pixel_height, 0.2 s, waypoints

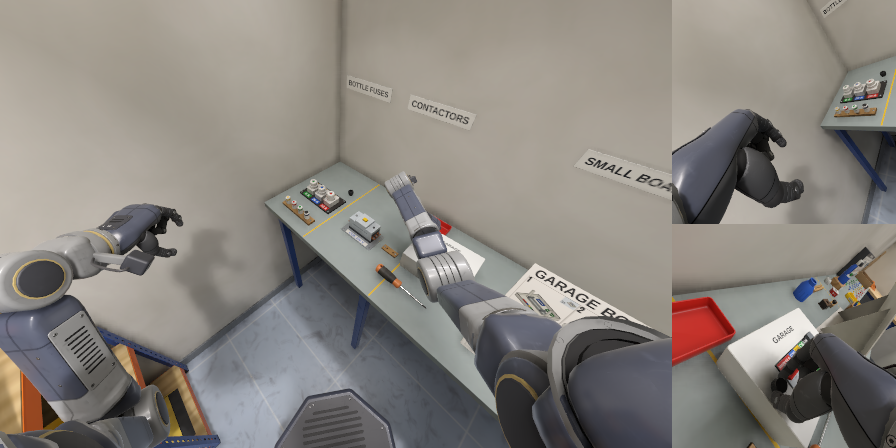R 304 628 501, 3 100 -2, 92 -4 -39, 7, tips 14 32 124, 15 62 125, 7 45 63, -10 42 56, -22 42 51. L -345 378 307, 0 92 39, 0 39 -92, 32, tips 15 -15 125, 15 -78 126, 7 -44 74, -10 -40 66, -22 -39 59. Base. Camera 725, 0 74 67, 100 0 0

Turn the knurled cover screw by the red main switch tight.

R421237099499500501493t504514496i502485495m500500501r501499500l500500500 L173235346500501500501t500500500i500500500m500500500r500500500l501500500 B500500500
